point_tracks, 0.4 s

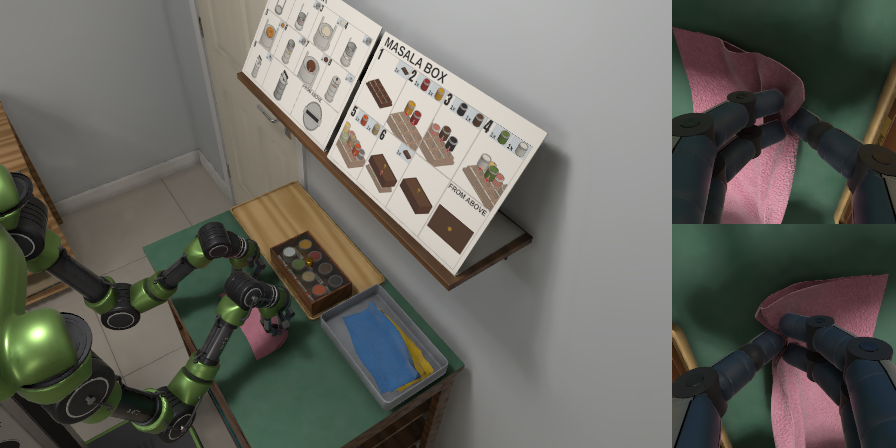R -157 284 1503, 2 68 73, -85 40 -35, 0, tips 0 -9 147, 12 5 147, -12 5 148. L -254 165 1617, 2 68 73, 83 -42 37, 0, tips 0 10 145, 12 -8 146, -12 -4 146. Base. Camera 1343, 0 -69 -72
0: (273.6, 300.8, 1.415)
1: (281.2, 324.3, 1.507)
2: (274.8, 327.6, 1.500)
3: (0.000, -0.009, 0.147)
4: (0.012, 0.005, 0.147)
5: (-0.012, 0.005, 0.148)
10: (243.5, 252.7, 1.529)
11: (252.3, 277.1, 1.620)
12: (246.3, 280.2, 1.613)
13: (0.000, 0.010, 0.145)
14: (0.012, -0.008, 0.146)
15: (-0.012, -0.004, 0.146)
base: (0.000, 0.000, 0.000)

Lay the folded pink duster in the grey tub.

0: (271.4, 299.0, 1.405)
1: (279.7, 322.5, 1.496)
2: (273.2, 325.9, 1.489)
3: (0.000, 0.005, 0.141)
4: (0.012, -0.003, 0.144)
5: (-0.012, -0.005, 0.143)
10: (240.5, 251.4, 1.517)
11: (249.9, 275.9, 1.609)
12: (243.9, 279.1, 1.602)
13: (0.000, 0.002, 0.141)
14: (0.012, -0.003, 0.144)
15: (-0.012, 0.003, 0.143)
